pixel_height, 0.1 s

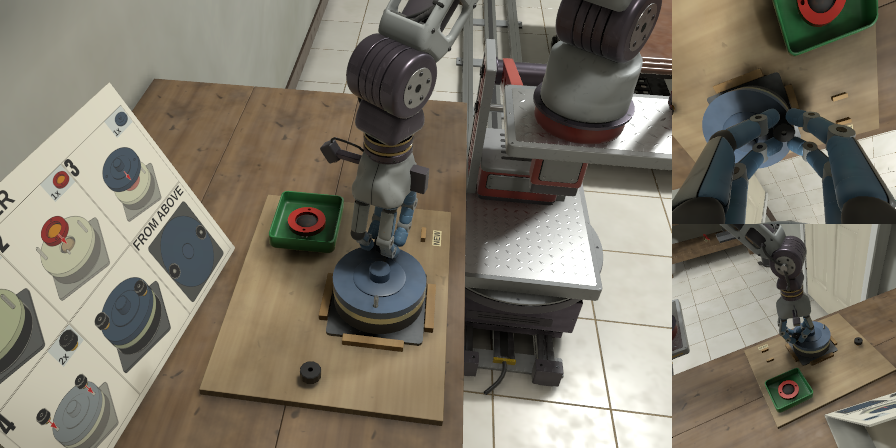R 63 631 662, 1 100 0, 44 -1 90, 6, tips 18 -12 146, 18 10 146, -18 11 146, -18 -9 145. Base. Camera 720, 0 67 74, 100 0 0

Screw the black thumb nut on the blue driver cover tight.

R383238088500443500507t500497501i500504501m500504501r500495501 B500500500
